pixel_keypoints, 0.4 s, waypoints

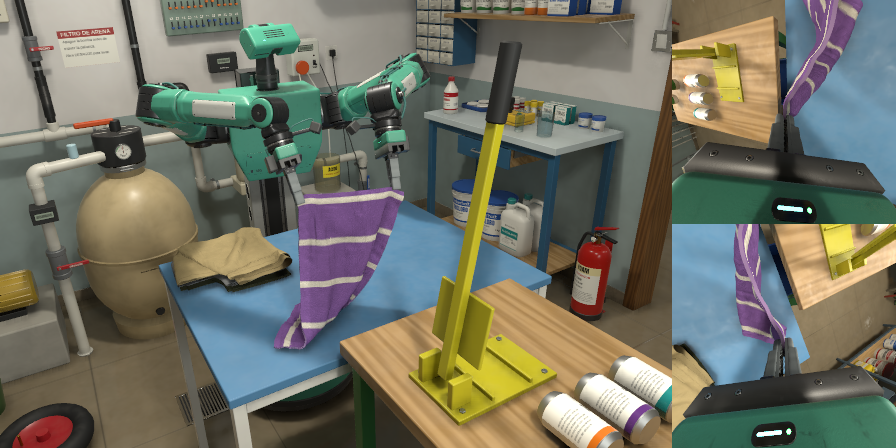R -85 -57 1232, 32 95 4, 21 -4 -98, 4. L 141 -93 1282, 13 99 -2, -21 4 98, 3. Base. Camera 1586, -5 -91 -41

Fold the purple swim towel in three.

R444362487460438490462436484 L551345489556420486558419491 B500500499
